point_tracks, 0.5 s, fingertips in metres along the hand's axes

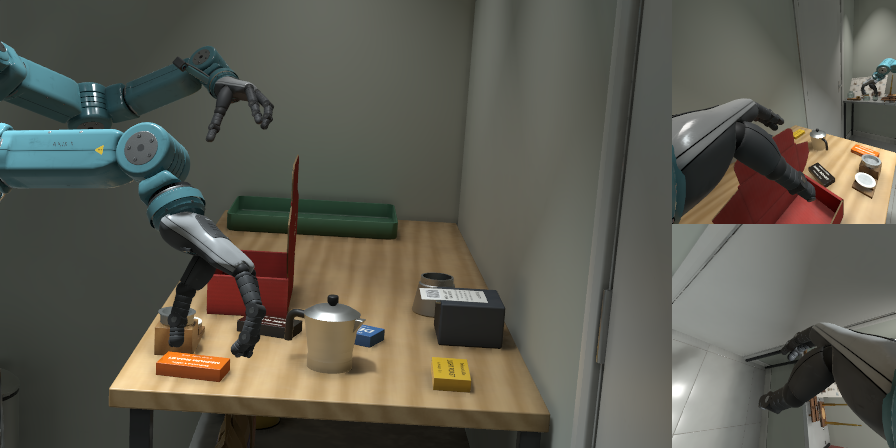R -136 125 1150, -14 98 -13, 88 6 -47, 72, tips 15 4 125, 21 91 126, 4 90 125. L -190 -181 2000, -7 86 -51, -85 22 48, 96, tips 15 12 123, 21 -106 124, 4 -106 125. Base. Camera 548, 6 -98 -19
0: (226.2, 230.0, 1.166)
1: (175.1, 333.8, 1.172)
2: (245.0, 343.3, 1.129)
3 thumb: (0.015, 0.004, 0.125)
4 index: (0.021, 0.091, 0.126)
5 middle: (0.004, 0.090, 0.125)
10: (241.7, 77.1, 2.061)
11: (210.3, 135.2, 2.028)
12: (259.7, 119.1, 1.973)
13 thumb: (0.015, 0.012, 0.123)
14 index: (0.021, -0.106, 0.124)
15 middle: (0.004, -0.106, 0.125)
base: (0.000, 0.000, 0.000)

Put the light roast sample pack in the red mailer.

0: (228.7, 229.2, 1.169)
1: (177.3, 332.7, 1.175)
2: (247.5, 342.2, 1.132)
4 index: (0.021, 0.090, 0.126)
10: (243.0, 77.9, 2.065)
11: (211.5, 135.8, 2.032)
12: (260.9, 119.8, 1.976)
base: (0.056, 0.068, 0.231)
